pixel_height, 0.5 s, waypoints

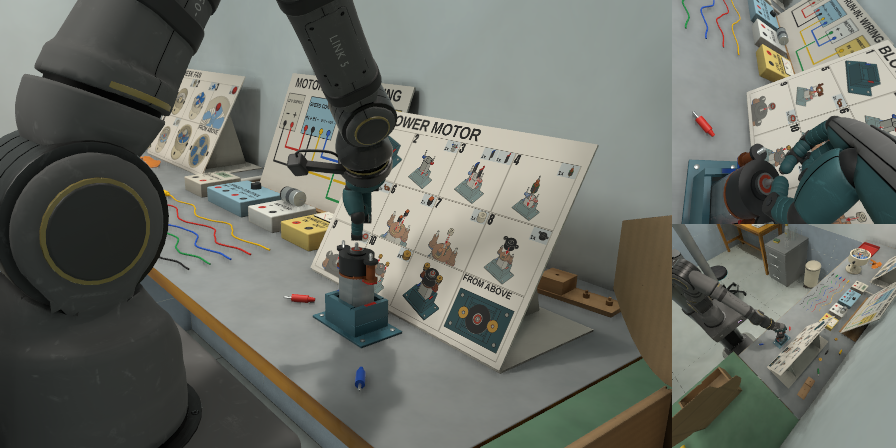R 28 283 817, 0 100 0, 11 0 99, 0, tips 15 31 88, 16 48 89, 5 37 54. Base. Camera 411, 0 30 95, 100 1 0

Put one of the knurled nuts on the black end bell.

R357235134500500500511t500492502i499508502m500500508
